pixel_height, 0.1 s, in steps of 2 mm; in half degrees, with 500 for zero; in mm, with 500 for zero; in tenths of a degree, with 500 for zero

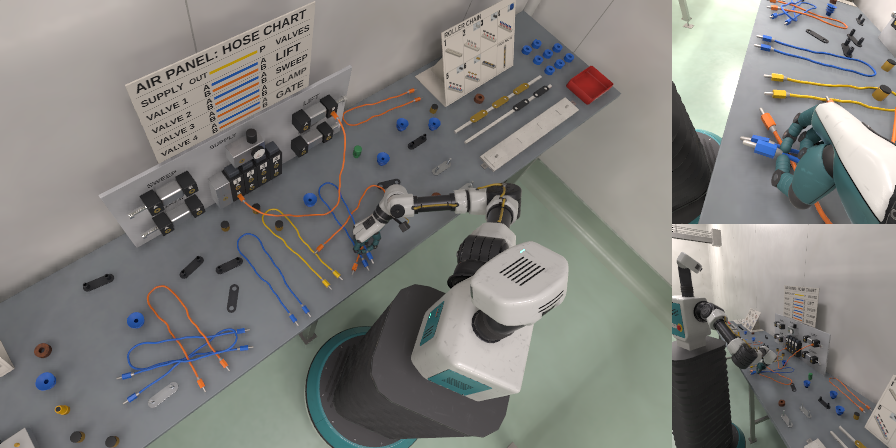R 261 1419 576, 12 93 -34, -94 0 -34, 0, tips 18 37 106, 20 54 107, 7 45 63, -10 42 56, -22 41 51. Base. Camera 2301, 10 90 43, 99 -11 0

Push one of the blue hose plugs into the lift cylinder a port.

R365249450500500500501t501513492i500489493m500500500r500502499l500500500 B500500500
